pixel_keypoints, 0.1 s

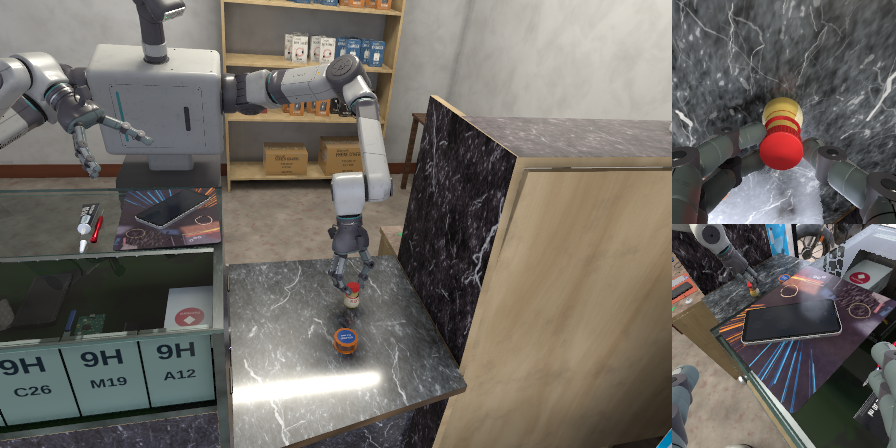R -465 -152 948, 70 70 12, -42 54 -73, 126, tips 0 -75 146, 12 74 147, -12 74 147. L 42 146 1058, 7 95 29, 84 -21 50, 25, tips 0 21 145, 12 -21 146, -12 -21 146. Camera 721, 9 -85 -51

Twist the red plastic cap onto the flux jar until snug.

R243333500310373500258416500 L518524486522588495512593502t500497499i500503499m500504499
